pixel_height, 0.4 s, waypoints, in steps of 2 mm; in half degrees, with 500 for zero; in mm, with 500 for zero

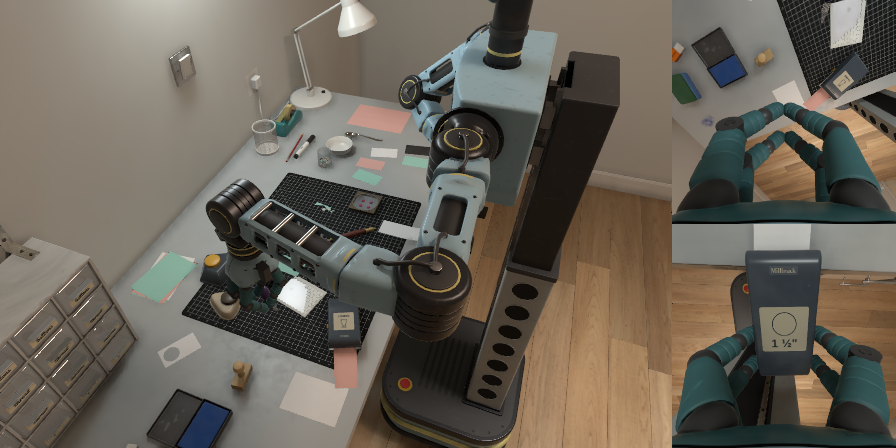R 292 957 921, -7 100 3, 34 0 94, 53, tips 19 -34 130, 19 35 131, -19 35 131, -19 -34 131. L -167 691 524, 0 100 0, 74 0 68, 0, tips 18 6 130, 19 -7 130, -19 -6 131, -19 7 130. Camera 1740, -3 70 72, 100 4 0

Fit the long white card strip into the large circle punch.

R448233392500500500485t500530491i500452478m500454480r500546479 L259297525t500497499i500503499m500503498r500497498
